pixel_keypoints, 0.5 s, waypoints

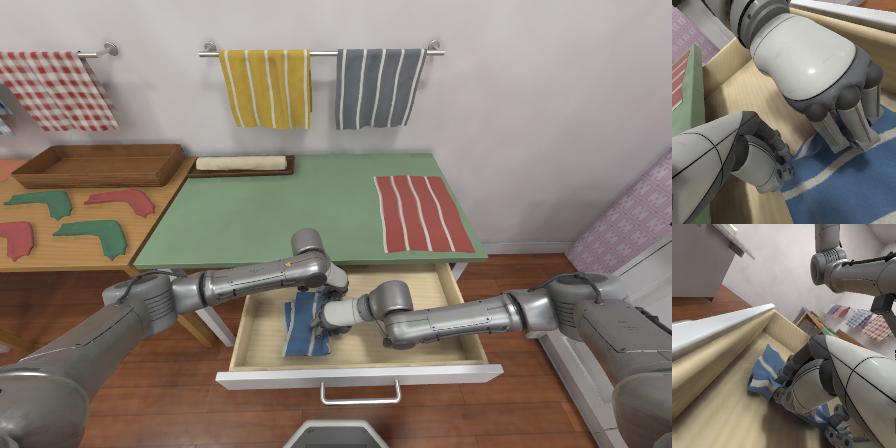R -28 302 698, -31 66 68, -95 -21 -22, 0, tips 18 44 133, 25 60 136, 6 62 135, -12 57 132. L -30 226 775, -31 66 69, -95 -21 -23, 1, tips 18 -45 132, 25 -60 134, 7 -63 134, -11 -58 132. Base. Head 0 46. Camera 1428, 0 -70 -72

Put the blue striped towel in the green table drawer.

R503634500495662503481660497t498486501i500511500m500510501r500514499 L502578499483606496496610502t497514502i500488501m500491501r500489499 B500500500
